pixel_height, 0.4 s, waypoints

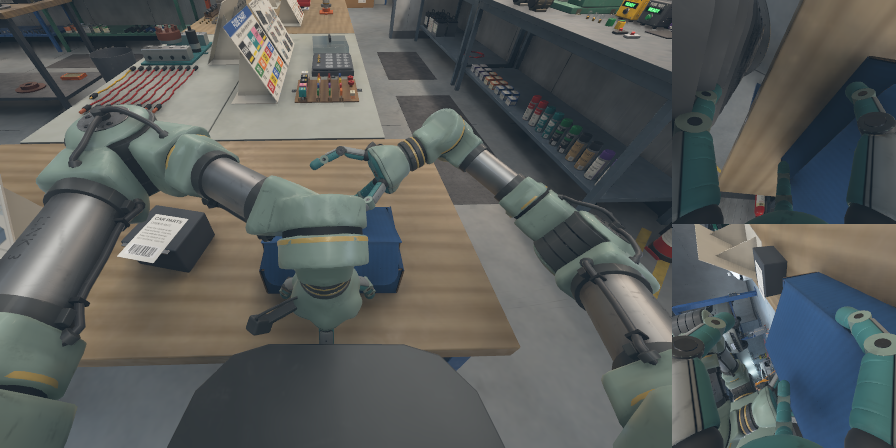R -3 352 412, -88 38 -29, 48 73 -49, 123, tips 0 -68 147, 65 32 146, -59 34 147. L -13 421 199, -1 99 14, -87 -7 49, 142, tips 0 81 147, 71 -41 147, -69 -40 147. Base. Head 0 46. Camera 488, 0 72 69, 100 0 0

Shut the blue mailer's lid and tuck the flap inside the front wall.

R333196135498500500483t500499499i485503502m501500500 L327290089504499500500t500501500i500500500m493501498 B500500500
